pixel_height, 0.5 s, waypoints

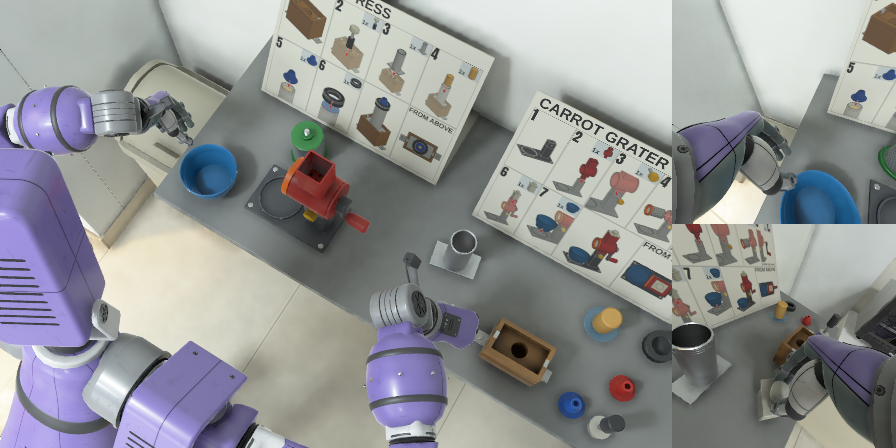R 184 1287 287, -1 98 21, 96 7 -27, 21, tips 15 23 125, 24 60 126, 6 59 125, -10 40 66. L -304 1272 654, 43 89 -18, 22 -29 -93, 26, tips 15 -26 124, 23 -67 125, 6 -67 125, -10 -41 66. Base. Camera 1369, -1 94 34, 100 1 0

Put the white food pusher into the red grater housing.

R449315105500498500483t501516496i499491497m499493497r500500494 L185131097500500500501t500500500i500500500m500500500r500500499 B500500500
